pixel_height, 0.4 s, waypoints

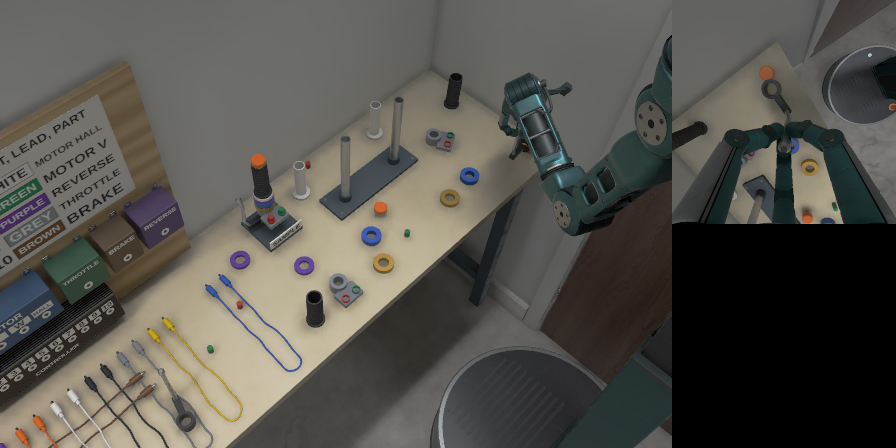R 419 1186 1091, 13 98 14, -31 17 -93, 3, tips 0 -9 152, 9 5 152, -8 5 152. Base. Camera 1338, -1 82 57, 100 1 0

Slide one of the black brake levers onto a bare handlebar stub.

R537129166500500500505t500516490i479488485m520489486
